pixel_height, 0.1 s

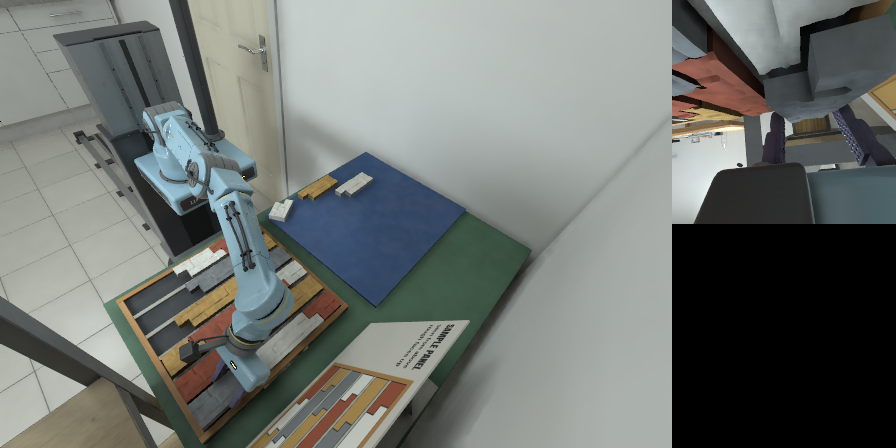R -179 641 171, -45 76 -46, 71 0 -70, 49. Camera 700, 5 74 67, 100 -7 0

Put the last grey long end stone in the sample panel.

R220378047500500500490
